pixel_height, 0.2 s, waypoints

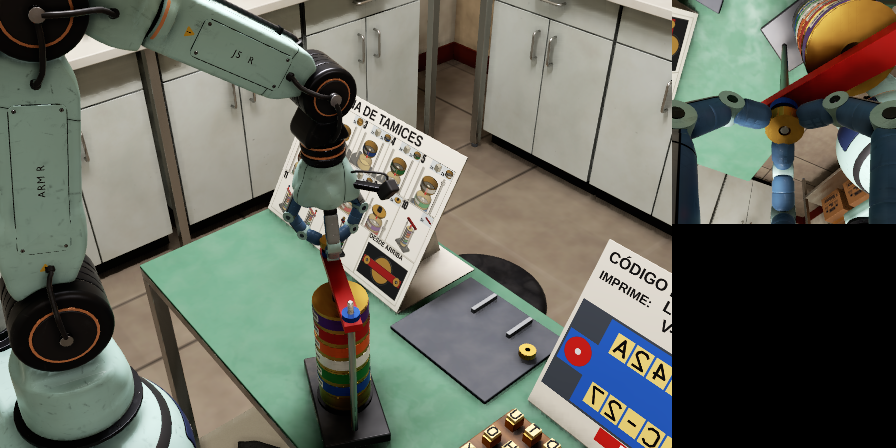R -34 665 851, 1 100 0, -78 1 -62, 21, tips 0 -19 132, 16 10 133, -16 8 132. Base. Camera 922, -2 59 81, 100 4 0

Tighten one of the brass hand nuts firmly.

R329244260500500500485t500503498i493497496m505497497 B500500500
